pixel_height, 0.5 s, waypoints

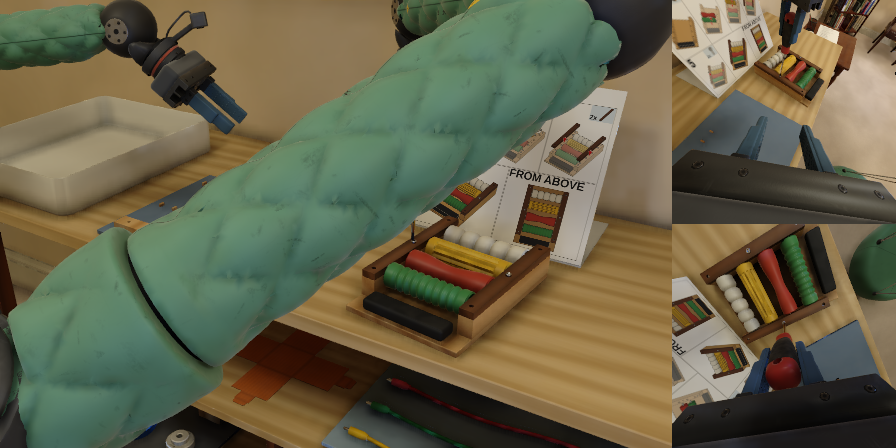R 123 396 1066, 1 100 0, -79 0 -62, 33. L -164 363 1112, 75 64 -19, -24 0 -97, 46. Base. Camera 611, 0 44 90, 100 0 0

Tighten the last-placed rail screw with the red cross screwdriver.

R416149213500522500467 L231119248 B500500500
